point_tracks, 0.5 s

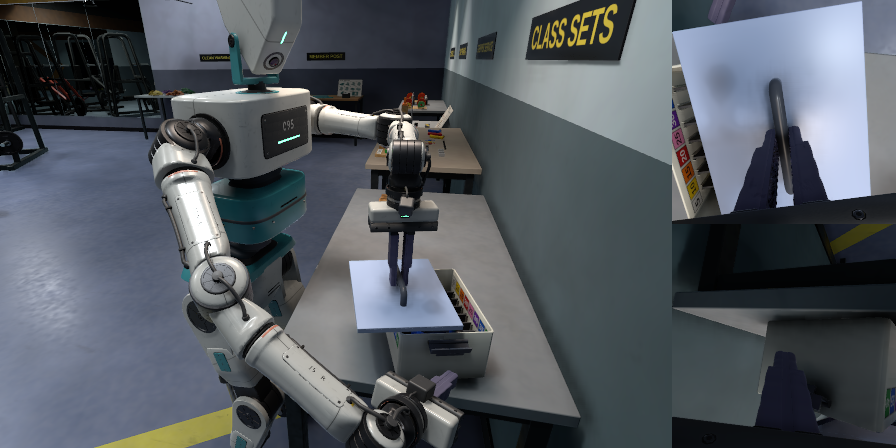R 208 286 684, 61 2 79, -76 -25 60, 0. L 131 114 783, 1 92 40, -100 2 -2, 12. Base. Camera 606, -1 -92 -40
0: (420.3, 402.7, 0.589)
1: (453.7, 381.9, 0.678)
2: (443.4, 376.4, 0.690)
10: (400.9, 225.3, 0.735)
11: (389.9, 277.7, 0.783)
12: (405.3, 277.3, 0.783)
base: (0.000, 0.000, 0.000)

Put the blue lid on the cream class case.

0: (420.3, 402.6, 0.589)
1: (453.7, 381.8, 0.678)
2: (443.4, 376.3, 0.690)
10: (411.4, 223.6, 0.742)
11: (402.9, 275.7, 0.790)
12: (412.4, 275.4, 0.790)
